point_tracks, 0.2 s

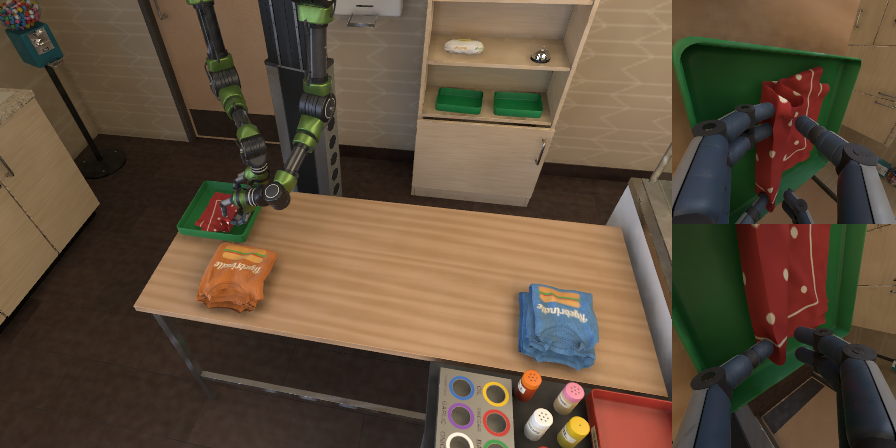R -348 -124 1693, -57 45 69, -79 -52 -31, 21, tips 0 -20 145, 12 18 147, -12 18 147. L -377 -26 1605, -57 46 69, -79 -52 -31, 21, tips 0 20 146, 12 -18 147, -12 -18 146. Base. Camera 1190, -6 -68 -73
0: (256.9, 173.4, 1.611)
1: (247.2, 193.1, 1.700)
2: (238.0, 187.2, 1.687)
3: (0.000, -0.020, 0.145)
4: (0.012, 0.018, 0.147)
5: (-0.012, 0.018, 0.147)
10: (243.8, 199.1, 1.522)
11: (224.4, 212.6, 1.598)
12: (234.3, 218.6, 1.611)
13: (0.000, 0.020, 0.146)
14: (0.012, -0.018, 0.147)
15: (-0.012, -0.018, 0.146)
base: (0.000, 0.000, 0.000)

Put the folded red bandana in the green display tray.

0: (257.1, 172.1, 1.606)
1: (247.6, 192.0, 1.695)
2: (237.9, 185.8, 1.682)
3: (0.000, -0.021, 0.145)
4: (0.012, 0.019, 0.146)
5: (-0.012, 0.019, 0.146)
10: (244.0, 197.8, 1.517)
11: (224.2, 211.2, 1.593)
12: (234.7, 217.6, 1.606)
13: (0.000, 0.021, 0.146)
14: (0.012, -0.020, 0.147)
15: (-0.012, -0.019, 0.146)
